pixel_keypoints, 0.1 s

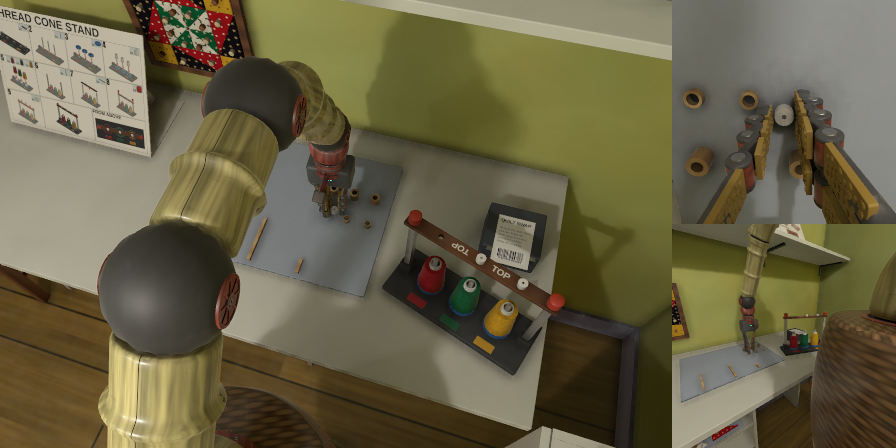R -4 -39 1247, 4 48 87, -97 -18 14, 20. Base. Camera 1931, -4 -49 -87

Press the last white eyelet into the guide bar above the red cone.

R495429500502474501493472499 B500500500
